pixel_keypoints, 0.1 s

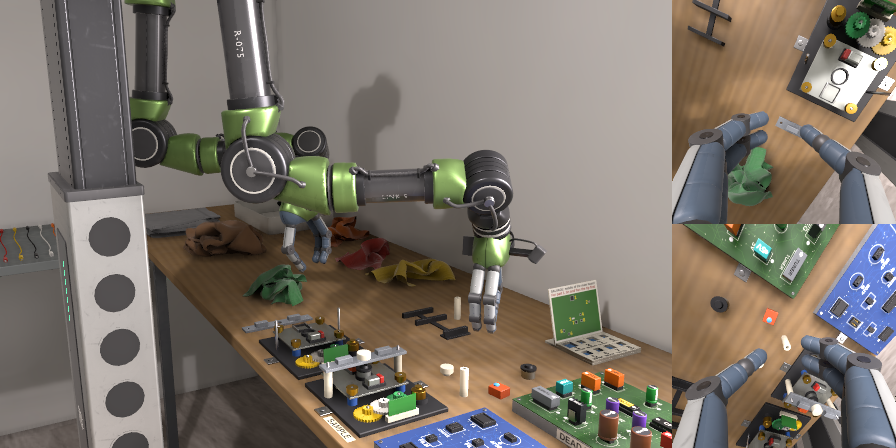R 247 154 1083, -3 99 11, -42 8 -90, 37, tips 0 -28 145, 12 27 146, -12 26 146. L -54 76 1398, 20 95 23, -67 31 -67, 34, tips 0 26 145, 12 -25 146, -12 -25 147. Base. Camera 1330, -2 -97 -22

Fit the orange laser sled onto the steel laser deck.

R664558501667660501650670516t500500500i500500500m500501500 L459464540466547542478536541t500500500i500500500m500500500
